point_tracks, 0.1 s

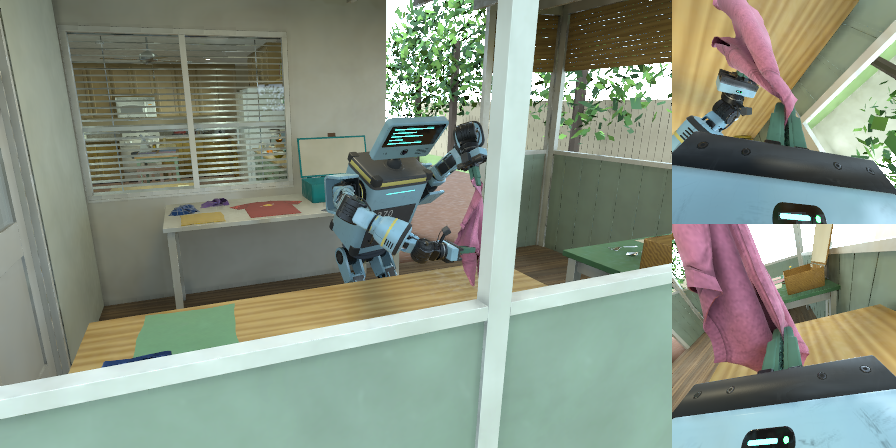R 510 96 1670, 95 -1 32, 31 26 -91, 3. L 521 -151 1638, 11 95 -28, 59 -29 -75, 3. Base. Camera 1547, -2 -96 -26
0: (442.4, 249.3, 1.631)
1: (468.3, 247.5, 1.680)
2: (471.8, 249.4, 1.660)
10: (469.5, 152.8, 1.672)
11: (478.3, 181.2, 1.629)
12: (473.2, 183.4, 1.646)
base: (0.000, 0.000, 0.000)

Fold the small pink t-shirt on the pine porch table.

0: (440.8, 248.5, 1.630)
1: (466.9, 247.1, 1.678)
2: (470.0, 248.8, 1.659)
10: (470.0, 152.8, 1.672)
11: (478.0, 181.2, 1.630)
12: (473.8, 183.2, 1.646)
